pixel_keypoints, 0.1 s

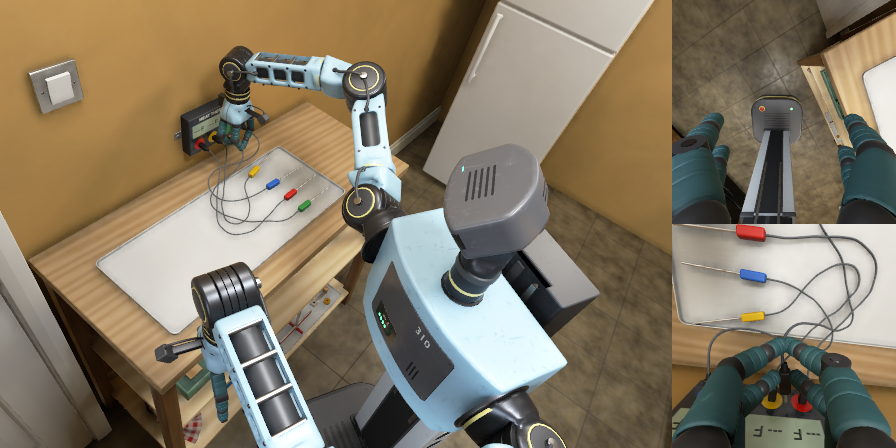R -261 -216 1211, -17 66 73, -48 59 -65, 0, tips 19 -3 130, 19 5 133, -19 12 130, -19 -10 130. L -177 230 726, -19 65 74, -40 -74 55, 112, tips 19 66 131, 19 -66 131, -19 -66 131, -19 66 131. Base. Camera 948, 19 -65 -74

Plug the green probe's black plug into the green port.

R409313539411368536405372537t500531475i500453451m500456462r500544461 L389662500 B500500500
